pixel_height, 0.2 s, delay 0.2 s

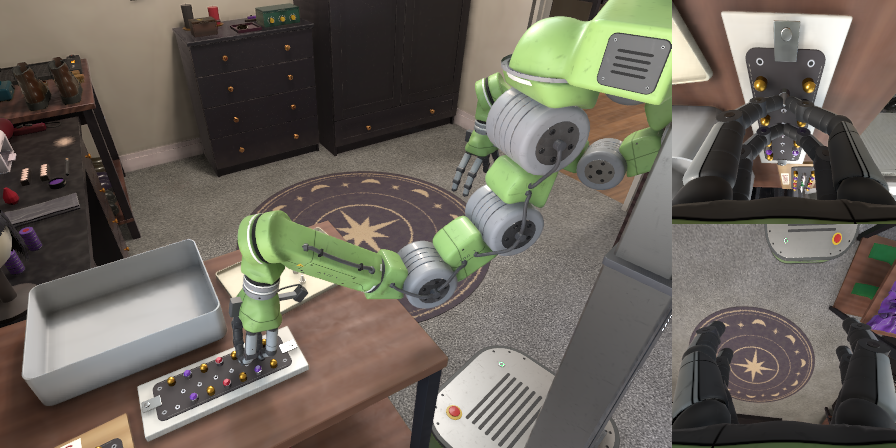R 372 644 1070, 0 100 0, -76 0 -65, 126, tips 18 -74 147, 18 74 147, -18 74 147, -18 -74 147. L -181 658 508, -23 97 -11, 45 1 -89, 0, tips 18 8 145, 18 -8 145, -18 -5 145, -18 5 145. Base. Camera 705, -2 59 81, 100 4 0

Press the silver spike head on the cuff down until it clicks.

R475179061500500500500 L250349052499500499500t500490496i500516494m500512494r500488494 B500500500
